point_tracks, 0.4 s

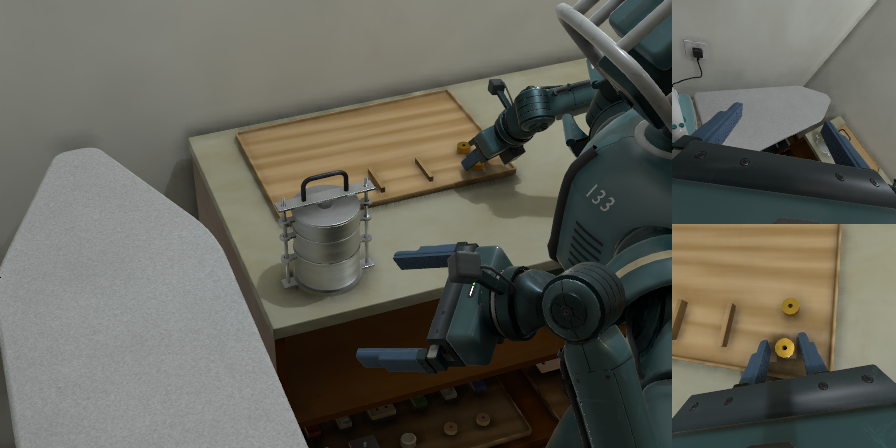R 265 -123 2094, -36 35 87, 79 -39 48, 40. L 54 84 1128, -80 7 59, 33 -77 54, 110. Base. Camera 1199, -2 -80 -60
0: (508.3, 130.6, 1.990)
1: (465.0, 163.2, 2.079)
2: (488.1, 151.7, 2.108)
10: (494.7, 303.3, 1.057)
11: (408.1, 255.7, 1.163)
12: (368.7, 360.9, 1.093)
base: (0.000, 0.000, 0.000)

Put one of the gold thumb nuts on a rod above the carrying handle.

0: (508.4, 130.6, 1.989)
1: (472.8, 159.3, 2.089)
2: (480.6, 155.5, 2.098)
